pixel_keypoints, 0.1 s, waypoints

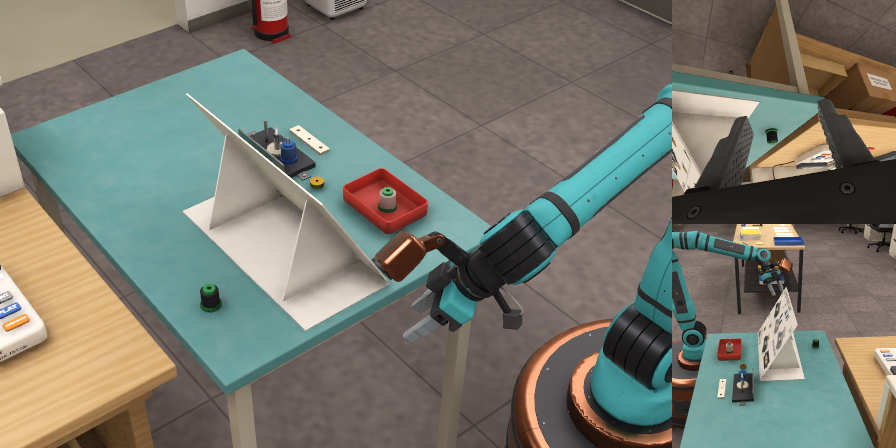R 125 149 1469, -57 52 64, -26 62 -74, 57. Base. Camera 2012, -1 -77 -64

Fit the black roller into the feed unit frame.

R630586500584616500574668500 B493586437
